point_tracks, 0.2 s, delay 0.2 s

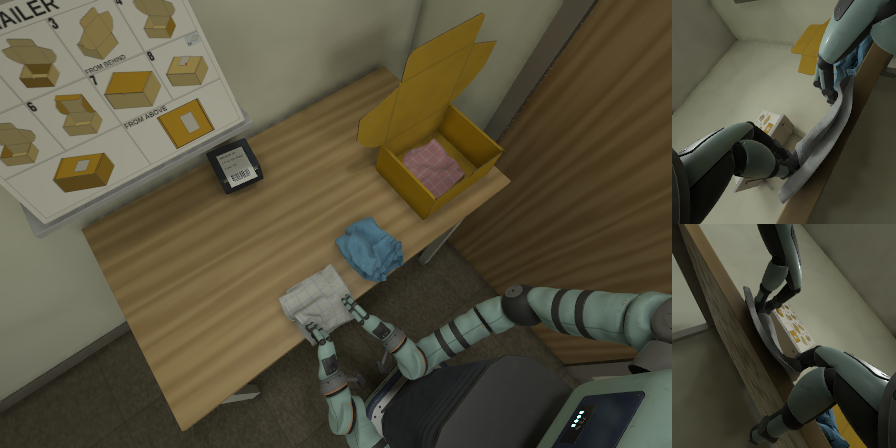R 46 217 918, -54 -47 70, -48 -51 -71, 75, tips 13 -5 105, 17 83 105, 3 83 105. L -59 257 849, -54 -47 70, -2 84 55, 0, tips 13 -33 106, 18 -46 107, 5 -43 108. Base. Camera 897, 3 -42 -91
0: (381.6, 337.1, 0.834)
1: (360.3, 311.4, 0.952)
2: (344.3, 299.1, 0.884)
3: (0.013, -0.005, 0.105)
4: (0.017, 0.083, 0.105)
5: (0.003, 0.083, 0.105)
10: (337.9, 365.2, 0.766)
11: (310.9, 330.9, 0.855)
12: (310.8, 325.4, 0.844)
13: (0.013, -0.033, 0.106)
14: (0.018, -0.046, 0.107)
15: (0.005, -0.043, 0.108)
base: (0.000, 0.000, 0.000)

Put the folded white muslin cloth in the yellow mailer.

0: (381.6, 336.8, 0.836)
1: (360.2, 311.1, 0.952)
2: (344.8, 299.1, 0.887)
3: (0.013, -0.004, 0.104)
4: (0.018, 0.076, 0.106)
10: (337.8, 366.0, 0.760)
11: (310.7, 331.5, 0.849)
12: (310.5, 326.0, 0.838)
13: (0.014, -0.055, 0.098)
14: (0.017, -0.032, 0.101)
15: (0.004, -0.033, 0.102)
